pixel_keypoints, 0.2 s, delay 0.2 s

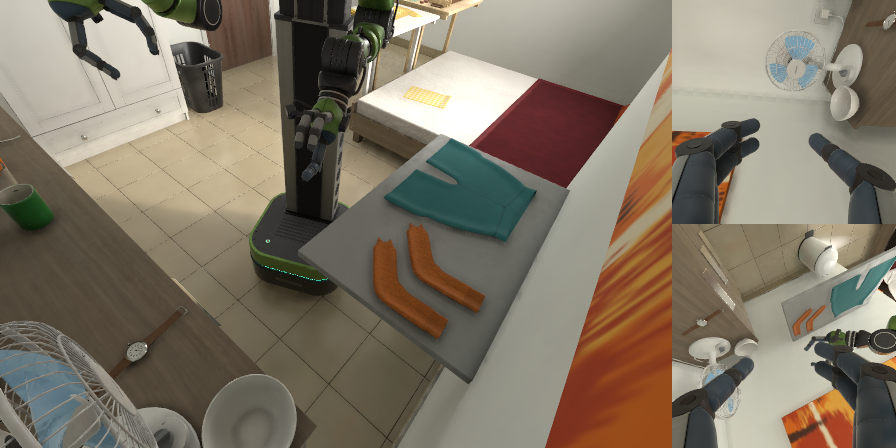R -371 -302 595, 59 73 34, 72 -67 20, 66, tips 0 -42 145, 12 41 147, -12 41 147. L -50 -115 573, -27 75 -60, -4 62 79, 53, tips 0 36 145, 12 -34 146, -12 -34 146. Base. Camera 1487, 7 -68 -73

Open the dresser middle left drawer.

R240156499275272498316231500t500500500i500500500m500500500 L490344499471427503470374496t500500501i500499500m500499500 B455543383
